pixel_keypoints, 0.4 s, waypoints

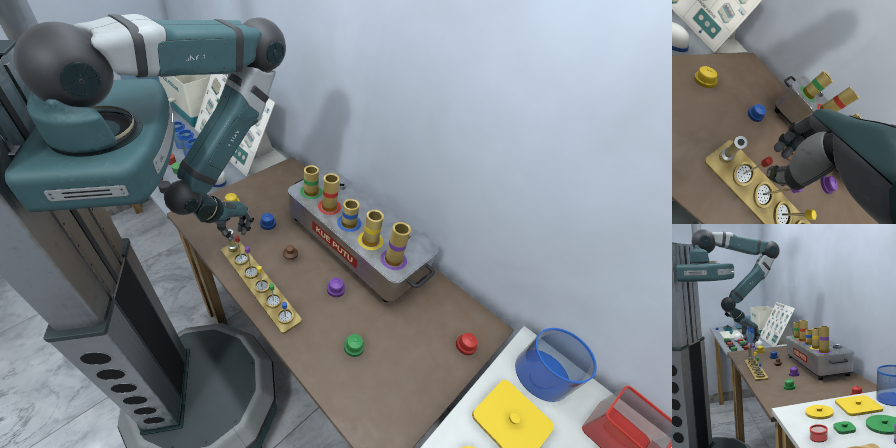R -275 24 1020, -5 70 71, 70 -48 53, 21, tips 15 28 124, 24 65 125, 7 65 125. Camera 900, 6 -69 -72

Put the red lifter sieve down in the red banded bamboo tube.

R394472519397523521405515514t500507500i500493500m500492500
